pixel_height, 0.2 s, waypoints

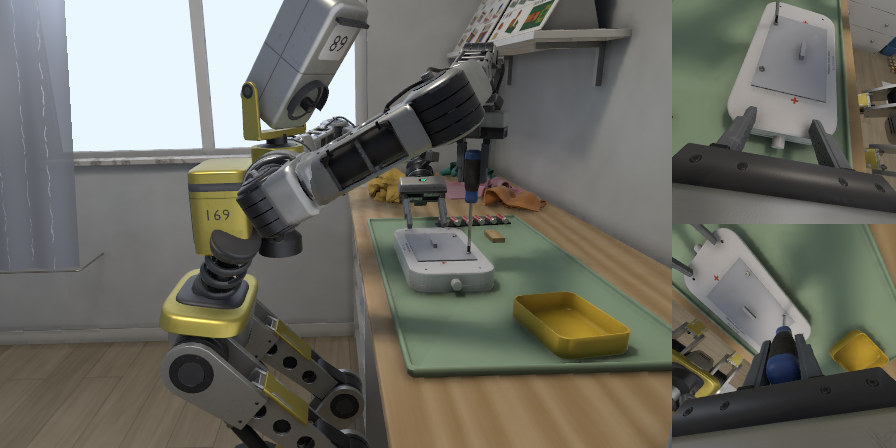R 256 176 947, 0 100 1, 89 0 -45, 29. L 207 320 1146, 1 66 -75, -100 0 -2, 70. Base. Camera 383, -1 27 96, 100 2 0

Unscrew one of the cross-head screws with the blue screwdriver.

R472176206499445501471 L425224055502500500500 B500500500
